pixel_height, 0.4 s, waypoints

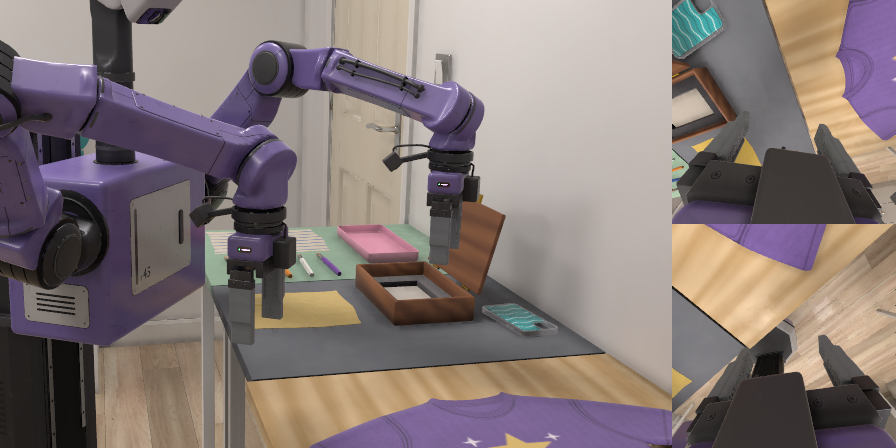R -91 375 1076, 0 100 0, -28 0 -96, 94. L 178 327 1301, 0 100 0, -28 0 -96, 94. Base. Camera 508, 1 22 98, 100 -3 0

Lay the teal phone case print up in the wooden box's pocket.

R258320133 L444247182500500500500 B500500628
